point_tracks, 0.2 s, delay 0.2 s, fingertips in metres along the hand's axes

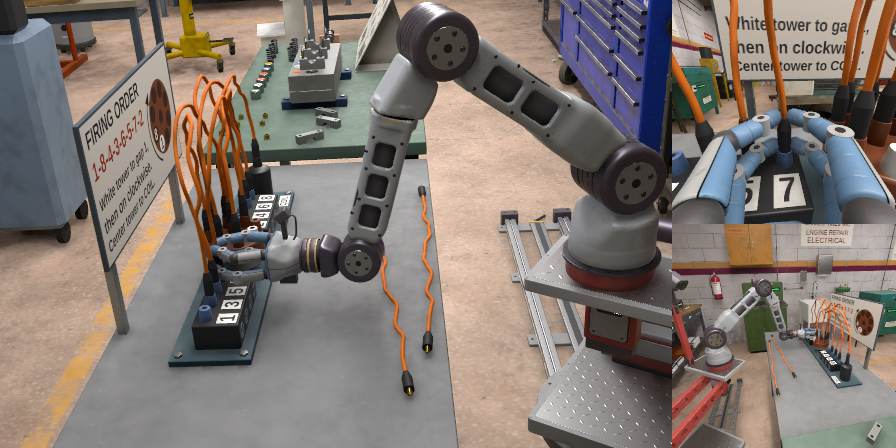R -204 57 1458, -99 2 17, 14 -46 88, 4, tips 19 -10 146, 18 11 147, -18 13 146, -18 -13 146. Base. Camera 773, -8 -90 -43
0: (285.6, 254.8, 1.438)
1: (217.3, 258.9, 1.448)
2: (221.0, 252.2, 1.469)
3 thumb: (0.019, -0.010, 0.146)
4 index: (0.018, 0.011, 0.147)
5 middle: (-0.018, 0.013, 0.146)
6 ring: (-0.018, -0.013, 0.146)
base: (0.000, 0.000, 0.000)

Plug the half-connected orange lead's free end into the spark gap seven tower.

0: (293.5, 251.5, 1.431)
1: (223.3, 260.6, 1.430)
2: (230.0, 247.1, 1.472)
3 thumb: (0.019, -0.021, 0.147)
4 index: (0.018, 0.022, 0.147)
5 middle: (-0.018, 0.023, 0.147)
6 ring: (-0.018, -0.023, 0.147)
